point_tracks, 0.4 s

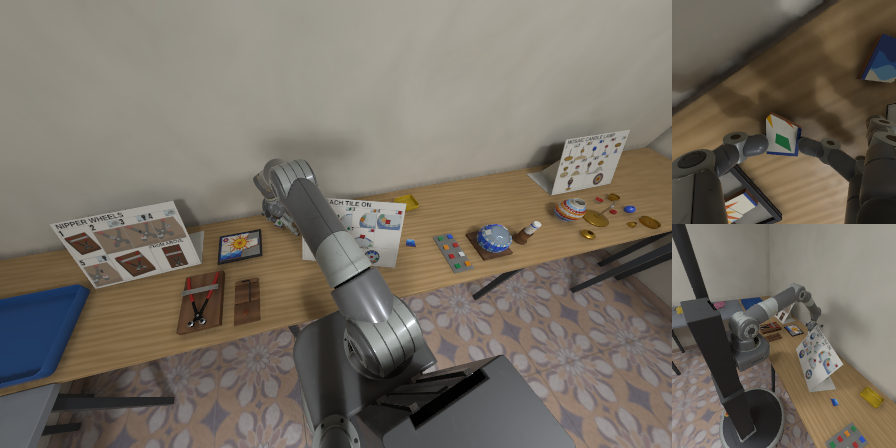R -283 -5 1129, -1 60 80, 94 28 -20, 35, tips 0 -31 158, 30 110 168, 0 27 160, -30 111 168. Base. Head -25 53. Camera 922, 0 -61 -79
0: (273.8, 206.2, 1.033)
1: (274.0, 220.4, 1.134)
2: (283.7, 223.5, 1.123)
3: (0.000, -0.031, 0.158)
4: (0.030, 0.110, 0.168)
5: (0.000, 0.027, 0.160)
6: (-0.030, 0.111, 0.168)
base: (0.000, 0.000, 0.000)
head: (-0.436, 0.917)

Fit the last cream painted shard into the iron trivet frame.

0: (269.5, 208.2, 0.971)
1: (269.8, 222.3, 1.073)
2: (278.1, 223.1, 1.074)
3: (0.000, -0.022, 0.154)
4: (0.030, 0.099, 0.175)
5: (0.000, 0.012, 0.153)
6: (-0.030, 0.099, 0.174)
head: (-0.434, 0.917)
